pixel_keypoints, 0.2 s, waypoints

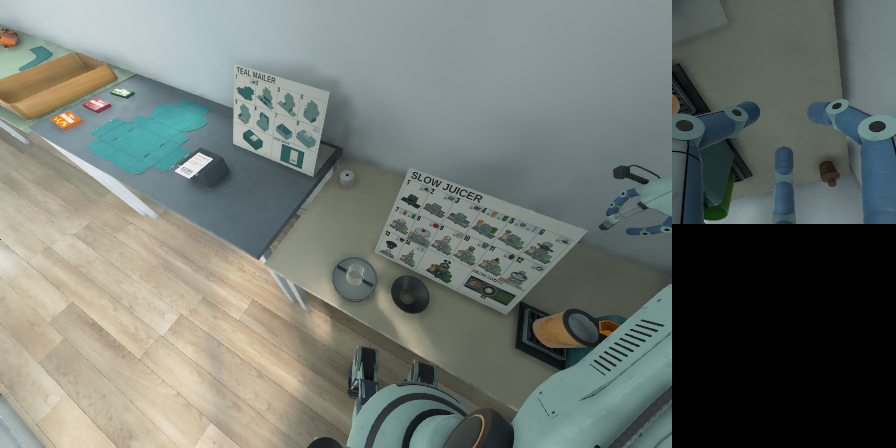R 704 -4 559, 7 52 85, 97 -25 8, 46, tips 0 -32 146, 27 16 146, -27 15 146. Base. Camera 1462, 0 -53 -85

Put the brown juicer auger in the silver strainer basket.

R837450499766502499791490500t500500500i500500500m500500500 B492469501
